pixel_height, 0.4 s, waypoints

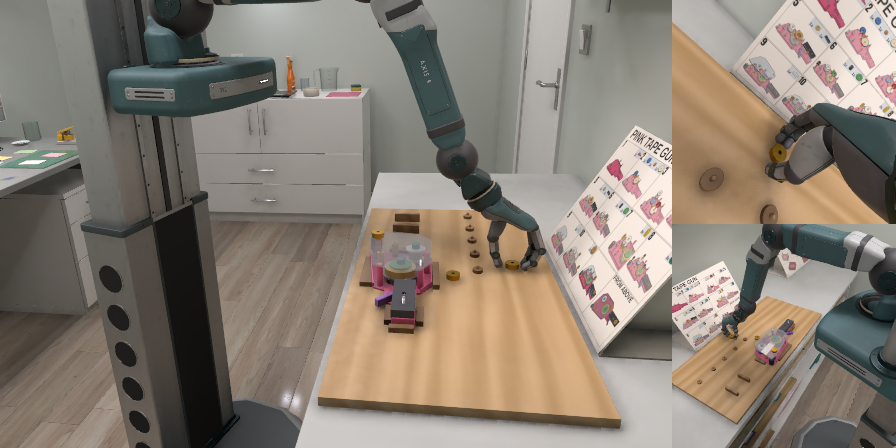R 327 462 972, 0 100 0, 98 0 -18, 33, tips 15 22 124, 24 71 125, 6 71 125. Base. Camera 493, -1 36 93, 100 3 0

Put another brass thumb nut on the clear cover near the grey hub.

R511261031500500500489t500505500i500495500m500495500 B500500500
